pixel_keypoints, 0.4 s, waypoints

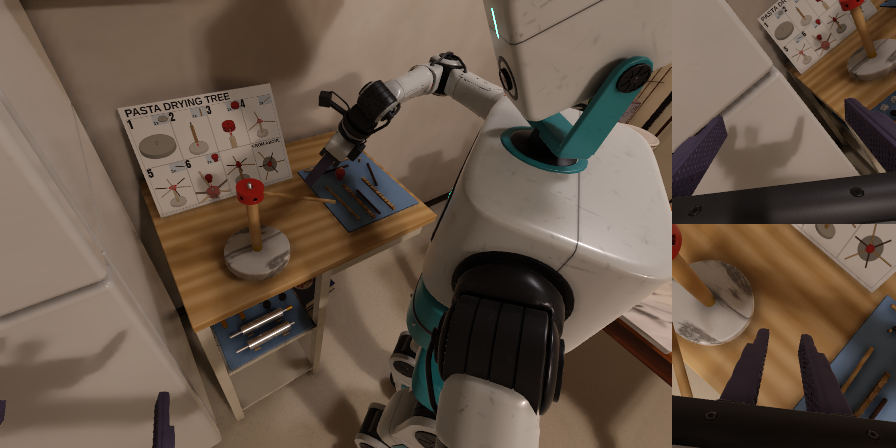R -55 -120 828, -52 45 73, 39 -63 67, 33. L -255 193 338, -40 -42 82, 83 20 51, 128. Base. Camera 716, 9 -69 -72

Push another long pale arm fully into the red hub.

R524411661500446669513436654 L216916500330772500153792500
